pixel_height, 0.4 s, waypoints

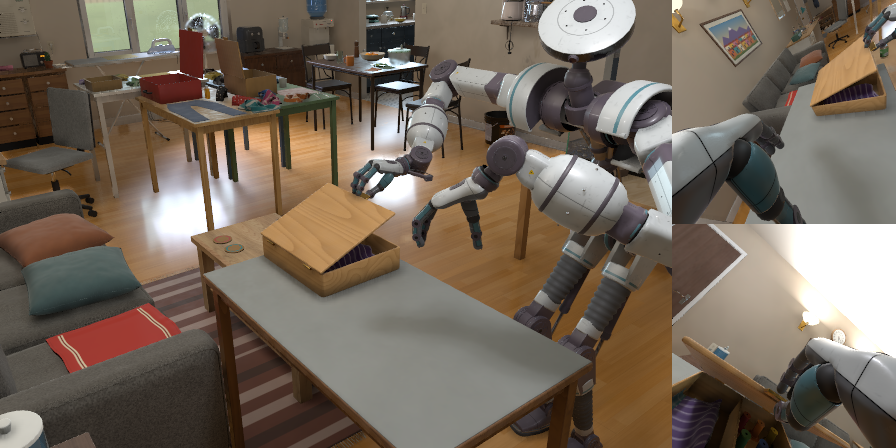R 68 701 1874, -66 67 -33, -57 -74 -36, 13, tips 22 41 153, 30 75 154, 6 75 155. L 255 611 1302, -1 100 -1, 97 0 -26, 112, tips 21 8 153, 30 -124 155, 6 -124 154. Base. Camera 915, -1 40 92, 100 3 0

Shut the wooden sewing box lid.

R362194208500500500499t500500500i500500500m500500500 L448239304500500500499t500500500i500500500m500500500
